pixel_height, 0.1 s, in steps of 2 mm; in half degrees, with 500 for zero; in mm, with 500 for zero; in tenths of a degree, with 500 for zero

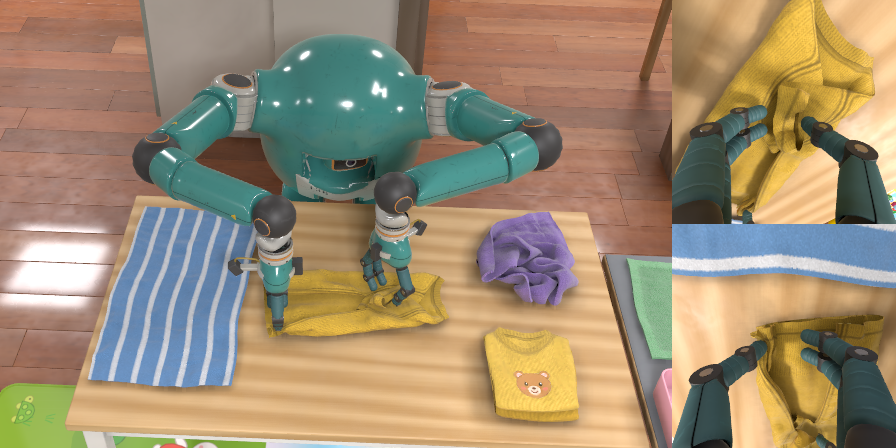R -84 1181 1032, 0 100 -1, -7 1 100, 37, tips 0 -28 145, 12 26 146, -12 26 146. L 119 1174 1084, 0 100 -2, 61 -2 -79, 37, tips 0 28 145, 12 -27 146, -12 -27 146. Base. Camera 1993, 1 68 73, 100 -2 0

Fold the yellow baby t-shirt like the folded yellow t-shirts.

R277310406515500501499t500500500i500500500m500501500 L385288409511500507499t500500500i500500500m500500500
